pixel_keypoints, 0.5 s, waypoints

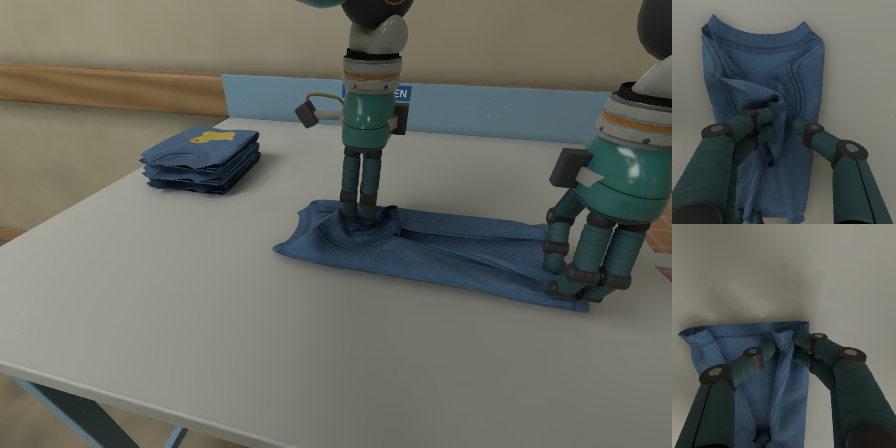R 238 52 324, 0 82 58, -23 56 -79, 19, tips 0 -19 145, 12 17 146, -12 17 146. L 37 -24 407, 0 81 58, 24 -56 79, 18, tips 0 18 145, 12 -17 146, -12 -17 146. Base. Head 14 35. Camera 1055, 0 -81 -58

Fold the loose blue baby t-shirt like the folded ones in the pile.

R774410541710539546726585519t500494500i500506500m500509500 L534331536531451540525478520t500506500i500494500m500494500 B500500500
